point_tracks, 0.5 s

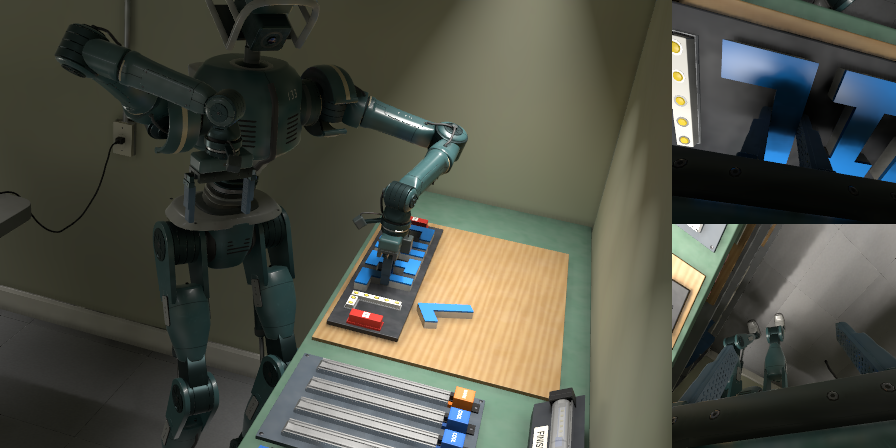R -228 -25 1637, -12 90 42, -82 14 -55, 110. L 121 124 2006, -12 89 43, 27 -39 88, 28. Base. Camera 977, 12 -90 -42
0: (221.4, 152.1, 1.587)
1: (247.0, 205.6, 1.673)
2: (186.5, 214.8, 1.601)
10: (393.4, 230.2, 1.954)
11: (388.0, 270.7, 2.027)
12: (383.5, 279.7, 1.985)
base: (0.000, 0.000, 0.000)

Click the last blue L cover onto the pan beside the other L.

0: (221.4, 152.2, 1.587)
1: (246.9, 205.7, 1.673)
2: (186.5, 214.8, 1.602)
10: (393.6, 228.5, 1.952)
11: (388.7, 268.1, 2.030)
12: (383.3, 279.2, 1.978)
